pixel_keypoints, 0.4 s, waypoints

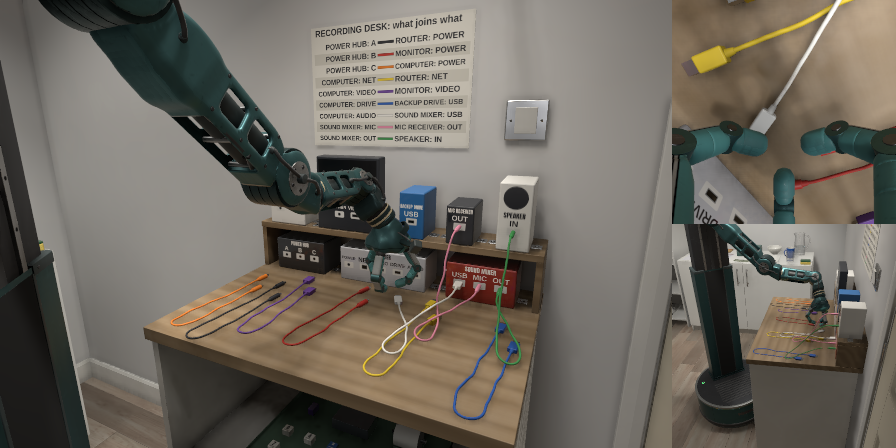R 116 143 974, 3 97 25, -100 3 -2, 32, tips 0 -24 136, 21 12 137, -21 12 136. Base. Camera 430, -2 -97 -26

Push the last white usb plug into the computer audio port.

R552518499565594500540596497t500500500i500500500m500500500 B500500500
